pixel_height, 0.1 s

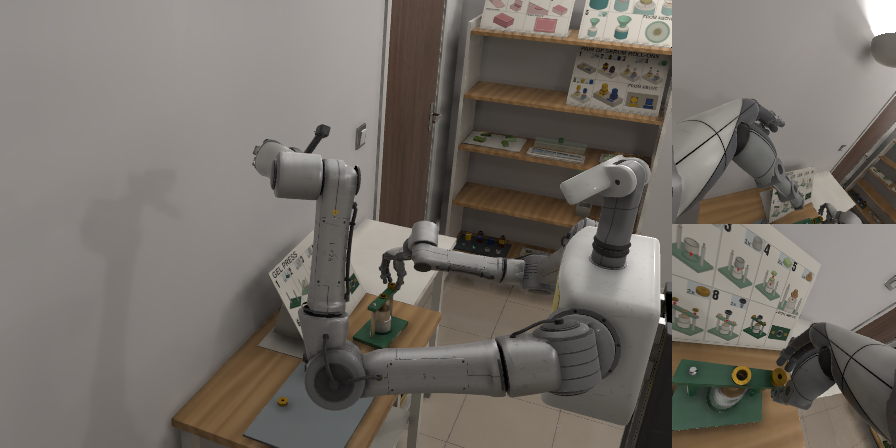R 204 1096 1825, 0 100 0, -55 0 84, 32, tips 15 27 134, 25 76 136, 7 75 135, -11 44 68. L -62 485 1258, 39 45 80, 85 16 -50, 104, tips 9 10 133, 25 -112 135, 7 -113 135, -11 -113 131. Base. Camera 1252, 1 44 90, 100 -3 0

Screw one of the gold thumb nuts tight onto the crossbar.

R392281156500500500501t501500500i501500500m500501500r500500502 L297161767500500500500 B500500500
